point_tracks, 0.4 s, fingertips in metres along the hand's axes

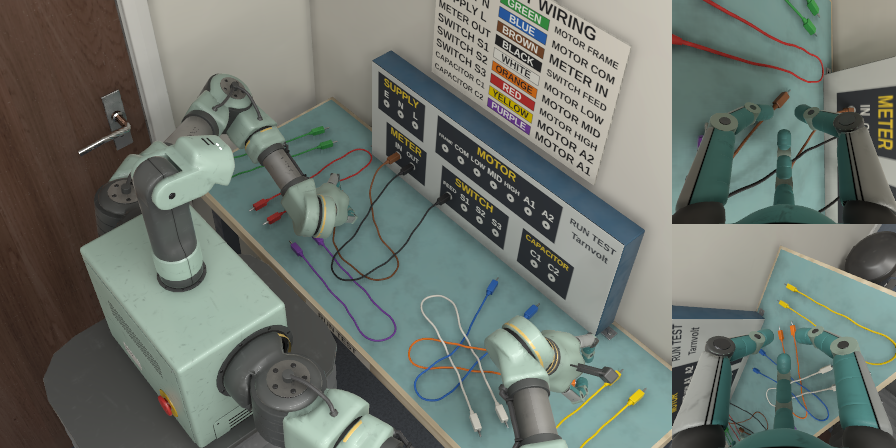R 383 229 1406, 56 23 80, -62 76 22, 30, tips 0 -22 146, 20 11 147, -20 11 147. L -1 -48 1864, 17 -14 98, 10 -98 -16, 29, tips 0 23 146, 19 -11 147, -20 -11 146. Base. Camera 1411, -3 -67 -75
0: (548.2, 358.5, 1.310)
1: (586.3, 355.4, 1.401)
2: (565.2, 377.8, 1.411)
3 thumb: (0.000, -0.022, 0.146)
4 index: (0.020, 0.011, 0.147)
5 middle: (-0.020, 0.011, 0.147)
10: (324.3, 207.1, 1.747)
11: (335.9, 188.6, 1.860)
12: (333.6, 211.6, 1.868)
13 thumb: (0.000, 0.023, 0.146)
14 index: (0.019, -0.011, 0.147)
15 middle: (-0.020, -0.011, 0.146)
base: (0.000, 0.000, 0.000)

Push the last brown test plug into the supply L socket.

0: (548.3, 358.4, 1.310)
1: (586.4, 355.3, 1.401)
2: (565.4, 377.8, 1.411)
4 index: (0.020, 0.011, 0.146)
10: (325.7, 202.6, 1.766)
11: (337.3, 185.0, 1.879)
12: (334.8, 207.8, 1.887)
13 thumb: (0.000, 0.022, 0.146)
15 middle: (-0.020, -0.011, 0.147)
